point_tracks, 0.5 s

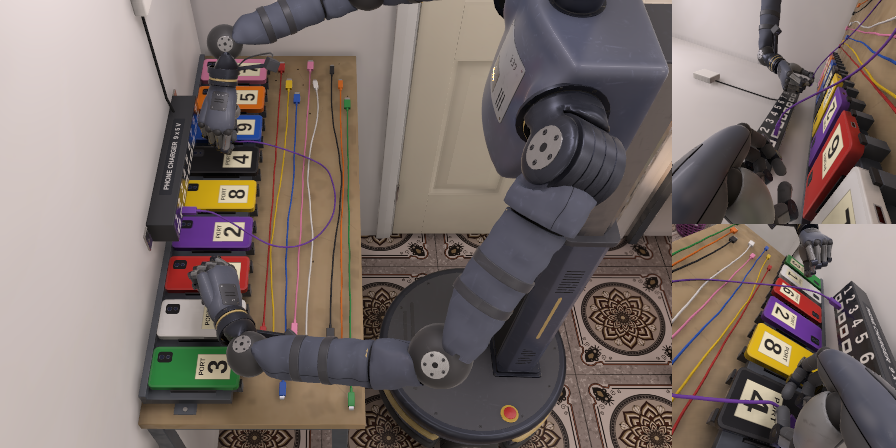R -229 -171 1433, 0 58 82, -17 81 -57, 1, tips 17 35 107, 18 59 108, 6 43 74, -10 40 66, -22 39 60. L -247 109 1225, -63 1 78, -5 100 -5, 1, tips 17 -35 106, 18 -58 108, 6 -43 74, -10 -40 66, -21 -39 59. Base. Camera 1144, 0 -58 -82
0: (222.6, 105.3, 1.335)
1: (231.6, 141.4, 1.439)
2: (229.2, 148.4, 1.427)
3: (0.017, 0.035, 0.107)
4: (0.018, 0.059, 0.108)
5: (0.006, 0.043, 0.074)
6: (-0.010, 0.040, 0.066)
7: (-0.022, 0.039, 0.060)
10: (236.0, 285.5, 1.132)
11: (202.7, 287.0, 1.224)
12: (203.4, 276.0, 1.225)
13: (0.017, -0.035, 0.106)
14: (0.018, -0.058, 0.108)
15: (0.006, -0.043, 0.074)
16: (-0.010, -0.040, 0.066)
17: (-0.021, -0.039, 0.059)
base: (0.000, 0.000, 0.000)

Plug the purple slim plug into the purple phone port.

0: (226.8, 122.4, 1.350)
1: (237.4, 157.2, 1.453)
2: (236.2, 164.4, 1.441)
7: (-0.021, 0.039, 0.060)
10: (236.1, 285.7, 1.131)
11: (202.8, 287.1, 1.224)
12: (203.4, 276.2, 1.225)
15: (0.006, -0.044, 0.074)
